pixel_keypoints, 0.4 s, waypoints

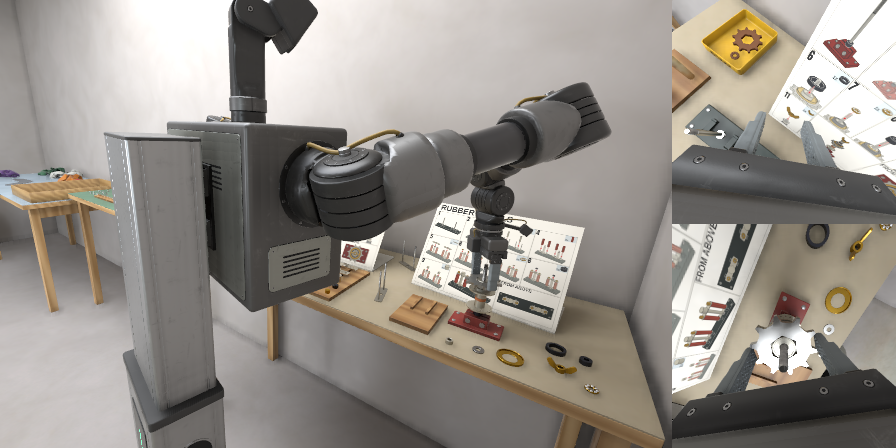R 381 140 849, 2 96 27, 3 27 -96, 81. L -183 -38 1342, 6 60 80, 99 8 -13, 50. Base. Camera 488, 5 -96 -27

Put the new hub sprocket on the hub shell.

R649515501637570495653592508 L449455500
